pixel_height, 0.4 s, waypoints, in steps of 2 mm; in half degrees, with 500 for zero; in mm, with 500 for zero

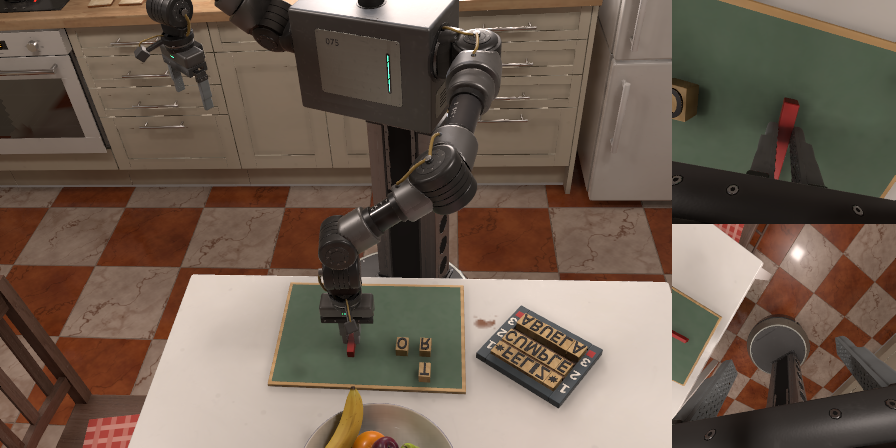R -407 808 1384, 0 100 0, -66 0 75, 110. L -90 1213 984, 0 100 0, -99 0 10, 15. Camera 1999, -7 66 74, 99 10 0

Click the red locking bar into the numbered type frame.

R193093596 L350328407500500500495
